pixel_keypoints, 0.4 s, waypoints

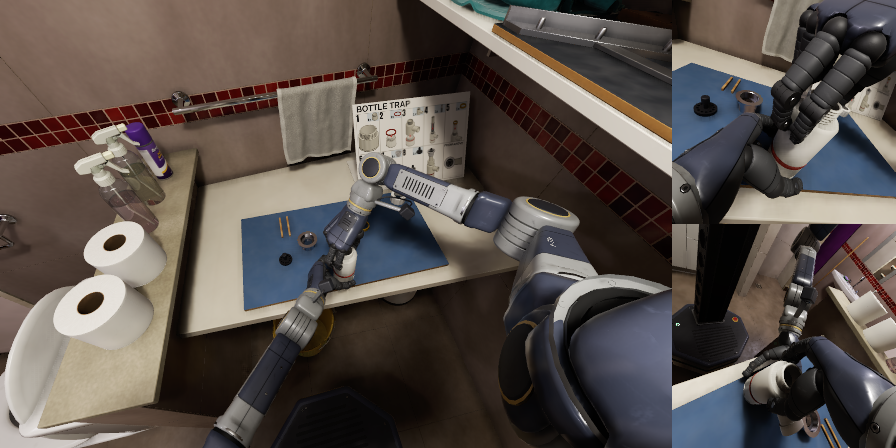R 24 81 692, -2 60 80, -65 60 -47, 52, tips 15 12 124, 24 79 125, 6 80 125, -10 43 56, -22 42 51. L 22 132 759, 73 2 68, 48 69 -54, 67, tips 15 -6 124, 24 -87 126, 6 -88 125, -10 -41 66, -22 -39 59. Base. Head -14 52. Camera 1520, 0 -61 -79

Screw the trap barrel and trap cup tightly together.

R511502502509531500507559498t503537491i497481496m500481495r500499500l500500500 L473576500514585503500553497t500501500i500500500m500500500r500500499l501500499 B500500500 E501500
